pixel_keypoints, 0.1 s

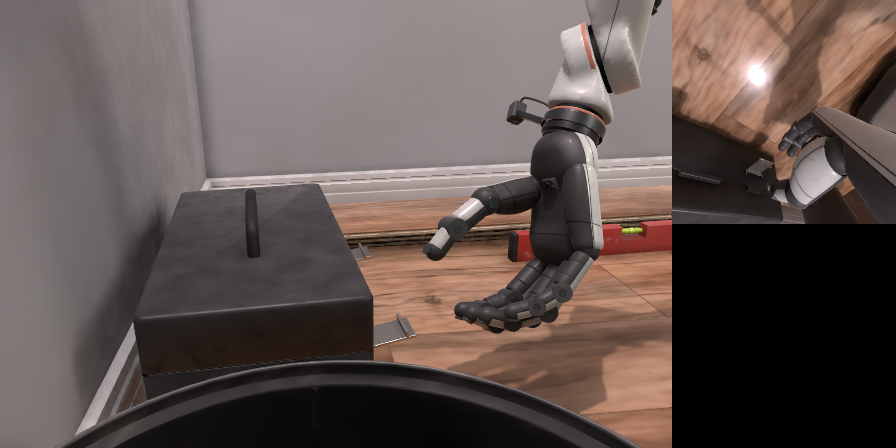R 133 59 621, -86 49 -17, 48 87 9, 55, tips 21 29 176, 30 105 178, 6 105 178, -18 106 173, -39 108 155. Camera 405, -3 -94 -33

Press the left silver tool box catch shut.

R712516501605542511637637506t500500500i500500500m500500500r500500500l500500500
